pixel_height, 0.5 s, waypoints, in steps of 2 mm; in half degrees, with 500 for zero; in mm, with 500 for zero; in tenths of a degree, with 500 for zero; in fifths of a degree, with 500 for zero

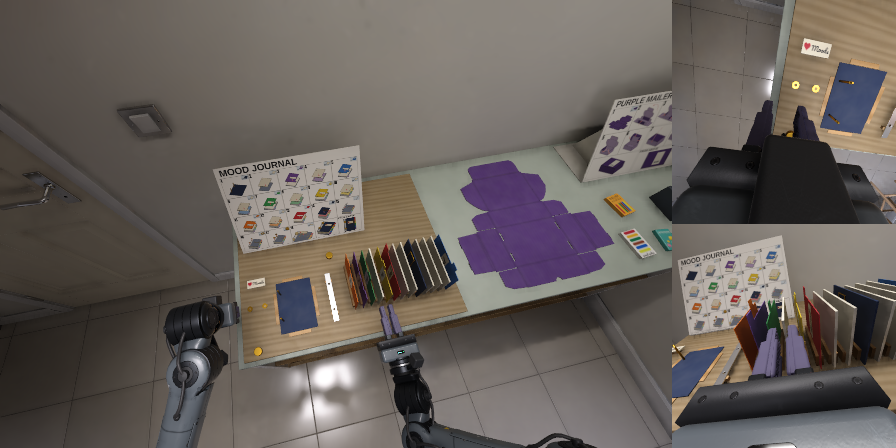R 138 781 146, -21 0 98, 98 0 21, 13. L -279 743 130, -5 97 25, 98 0 21, 30. Base. Head 0 62. Camera 1689, 0 88 47, 100 0 0

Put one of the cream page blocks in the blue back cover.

R381296453500500500500 L227313473 B500500500
